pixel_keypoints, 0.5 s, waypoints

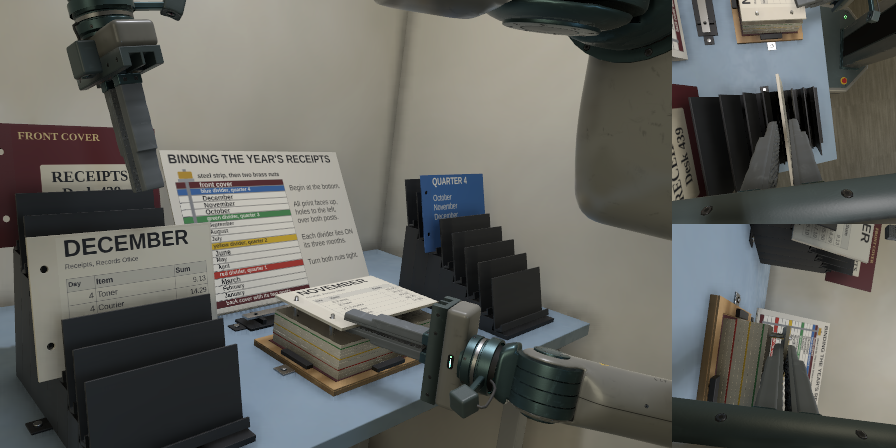R 27 135 797, -83 -19 53, 9 -97 -21, 4. L -220 -51 666, 20 97 16, 68 -2 -73, 14. Base. Camera 383, 10 -97 -21

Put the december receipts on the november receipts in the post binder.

R596686500517656500518637501 L289338505321491503309492503 B500500500
